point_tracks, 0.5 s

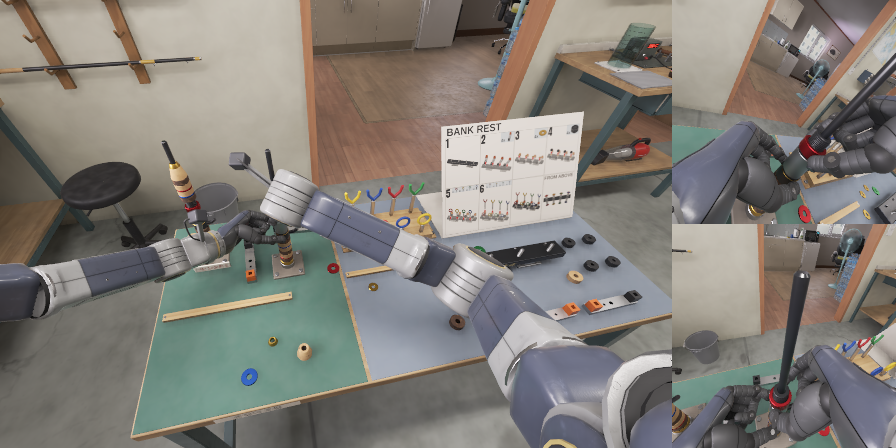R -123 -23 668, -45 46 77, 43 -64 64, 19, tips 12 23 124, 15 70 126, 7 44 64, -10 41 57, -22 41 51. L -131 18 711, 92 20 34, 11 70 -70, 14, tips 15 -26 125, 15 -65 126, 6 -45 63, -10 -43 56, -22 -42 50. Base. Head -12 45. Camera 646, 0 -70 -71
0: (298.5, 181.4, 0.576)
1: (273.7, 218.0, 0.655)
2: (283.6, 206.8, 0.681)
3: (0.012, 0.023, 0.124)
4: (0.015, 0.070, 0.126)
5: (0.007, 0.044, 0.064)
6: (-0.010, 0.041, 0.057)
7: (-0.022, 0.041, 0.051)
10: (224.9, 220.5, 0.671)
11: (278.6, 236.2, 0.699)
12: (278.9, 225.5, 0.723)
13: (0.015, -0.026, 0.125)
14: (0.015, -0.065, 0.126)
15: (0.006, -0.045, 0.063)
16: (-0.010, -0.043, 0.056)
17: (-0.022, -0.042, 0.050)
base: (0.000, 0.000, 0.000)
head: (-0.208, 0.787)

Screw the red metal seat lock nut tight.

0: (300.9, 165.9, 0.614)
1: (281.8, 218.0, 0.658)
2: (276.7, 206.7, 0.683)
3: (0.015, 0.023, 0.125)
4: (0.015, 0.071, 0.126)
5: (0.007, 0.043, 0.073)
6: (-0.010, 0.040, 0.064)
7: (-0.021, 0.039, 0.059)
10: (224.8, 220.6, 0.671)
11: (278.6, 234.0, 0.704)
12: (278.8, 227.8, 0.718)
13: (0.017, -0.040, 0.122)
14: (0.018, -0.048, 0.121)
16: (-0.010, -0.043, 0.055)
base: (0.000, 0.000, -0.001)
